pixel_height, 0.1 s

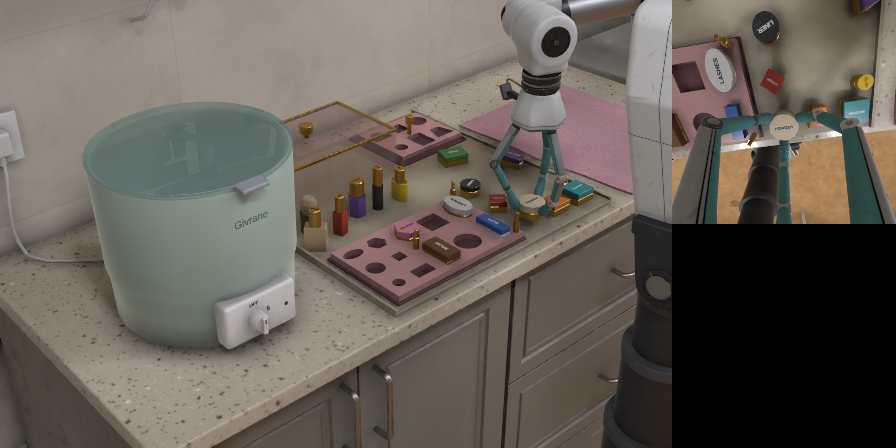R 292 833 1444, 0 100 0, 100 0 1, 38, tips 0 -25 198, 22 13 199, -22 13 199. Base. Camera 879, -2 51 86, 100 4 0

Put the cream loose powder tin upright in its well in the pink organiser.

R522181093500501499485t500512497i482490494m519489494 B500500500
